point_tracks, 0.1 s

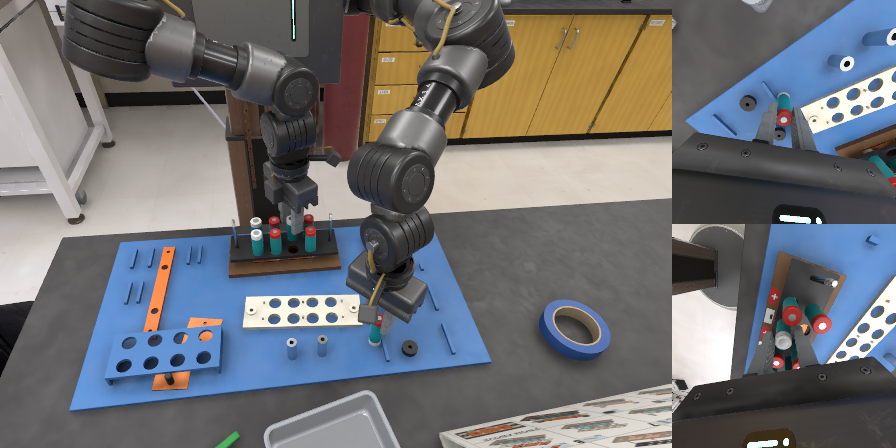R -88 -3 839, -5 72 69, 62 56 -55, 28. L 69 160 698, -5 72 69, -80 -44 41, 20. Base. Camera 662, 5 -72 -69
0: (288.9, 172.2, 0.756)
1: (283.6, 214.6, 0.852)
2: (297.3, 228.2, 0.826)
10: (386.8, 273.9, 0.615)
11: (367.1, 314.1, 0.706)
12: (387.5, 327.1, 0.690)
base: (0.000, 0.000, 0.000)

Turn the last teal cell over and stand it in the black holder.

0: (288.3, 167.6, 0.750)
1: (282.0, 209.9, 0.847)
2: (297.8, 225.5, 0.817)
10: (387.5, 269.9, 0.609)
11: (372.5, 314.2, 0.696)
12: (383.3, 321.0, 0.687)
